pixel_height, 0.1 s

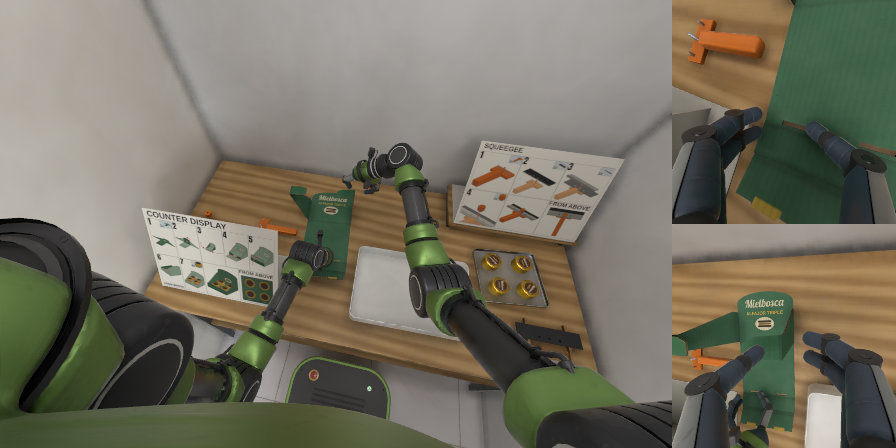R 77 715 595, -16 94 32, 98 18 -5, 42, tips 0 -30 145, 12 29 147, -12 29 146. L -93 890 423, -35 83 43, 93 36 5, 48, tips 0 33 145, 12 -32 147, -12 -32 147. Base. Head 12 58. Camera 922, 0 85 53, 100 0 0

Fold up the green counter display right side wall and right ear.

R354189188498502494498t500502500i500498500m500500500 L309255026499500501511t500511501i500500500m500500500 B500500500
